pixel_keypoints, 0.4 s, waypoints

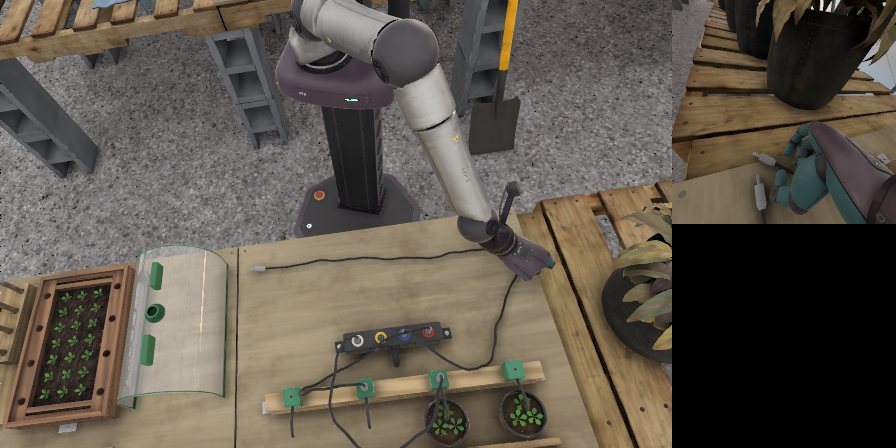R 433 76 985, 28 21 94, 83 43 -35, 12, tips 18 28 106, 18 67 108, 6 43 74, -10 40 66, -22 39 59. Base. Camera 958, -11 -48 -87

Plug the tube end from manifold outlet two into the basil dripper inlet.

R695542521678547520695558517t500500500i500500500m500500500r500500500l500500500 B500500500
